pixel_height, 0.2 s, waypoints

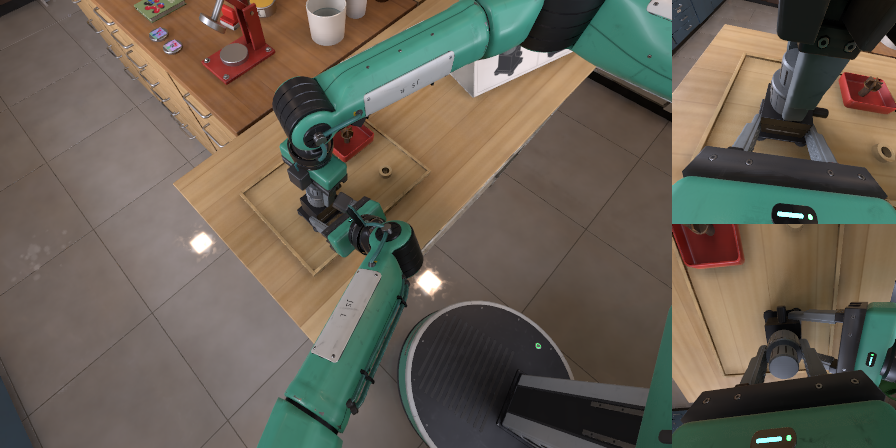R -49 521 293, 0 100 0, 74 0 -67, 46. L -32 575 275, -54 58 60, 74 -1 67, 62. Base. Camera 615, -3 92 39, 100 3 0

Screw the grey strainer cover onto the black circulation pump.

R318190093499598501487 L327210040500500500487 B500500500
